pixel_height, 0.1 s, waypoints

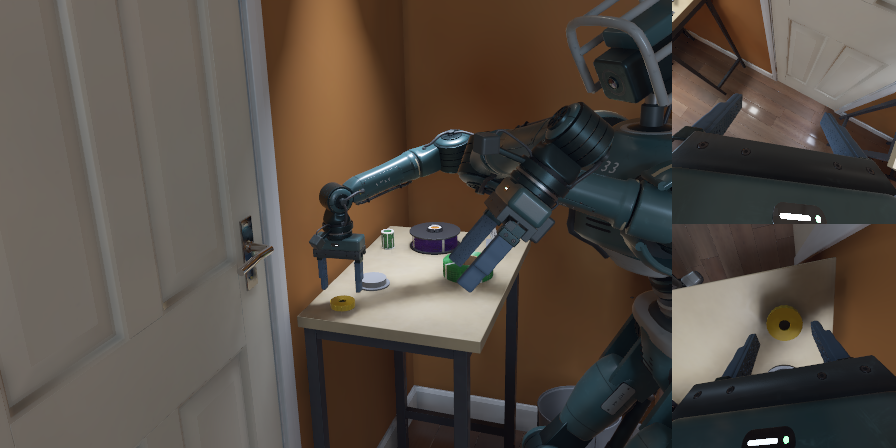R -28 666 1519, 0 100 -1, -94 1 34, 73. L 139 348 828, -66 75 -6, 7 14 99, 110. Base. Camera 719, -2 32 95, 100 6 0

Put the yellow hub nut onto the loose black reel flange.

R341286048500499500500 L464266371 B500500500
